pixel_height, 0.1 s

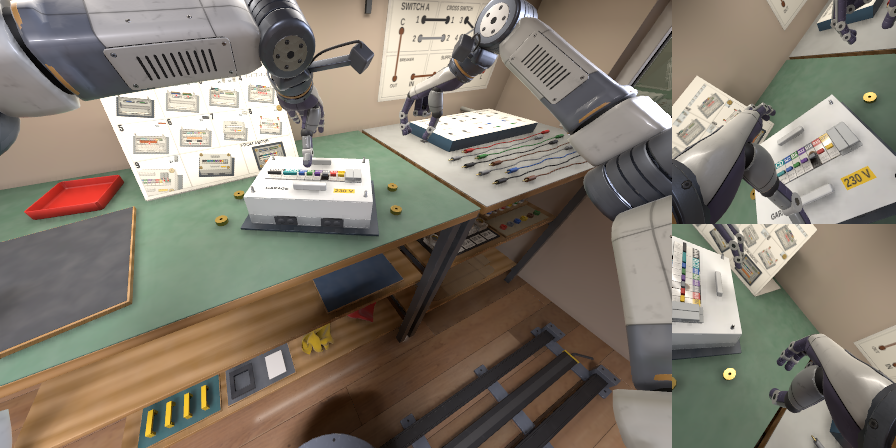R 200 193 568, 0 100 0, -71 0 71, 37, tips 15 21 125, 24 72 126, 6 73 126, -10 40 66, -22 39 60. L -47 196 463, 0 100 3, -6 3 -100, 96, tips 15 37 106, 22 -130 107, 4 -130 109, -12 -130 105, -31 -123 86. Base. Head -2 41. Camera 335, 0 66 75, 100 0 0

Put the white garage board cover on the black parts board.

R416130143500500500489t500506500i500494500m501494500l500500500 L314157122t500500500i500500500m501500500r500499500l500499498
